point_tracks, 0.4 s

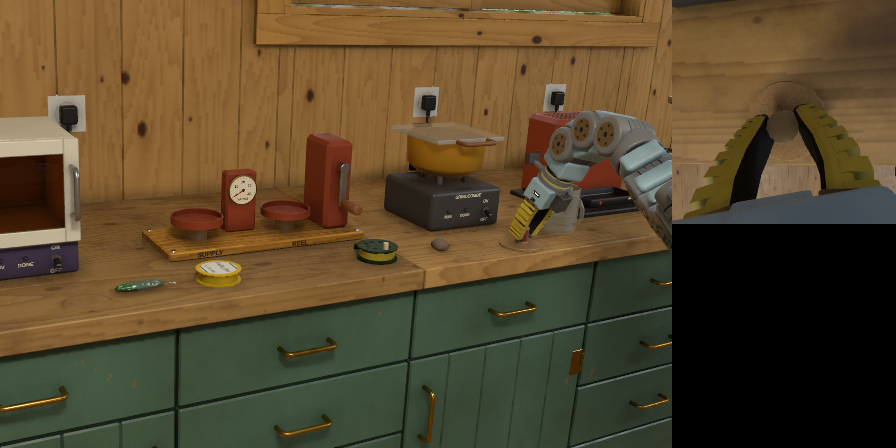R 387 18 1839, -35 75 56, 75 -14 65, 23. Camera 550, 6 -96 -29
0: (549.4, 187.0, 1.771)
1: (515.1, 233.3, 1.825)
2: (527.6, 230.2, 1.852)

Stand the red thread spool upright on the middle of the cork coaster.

0: (548.7, 189.1, 1.773)
1: (515.3, 234.9, 1.828)
2: (526.1, 232.3, 1.852)
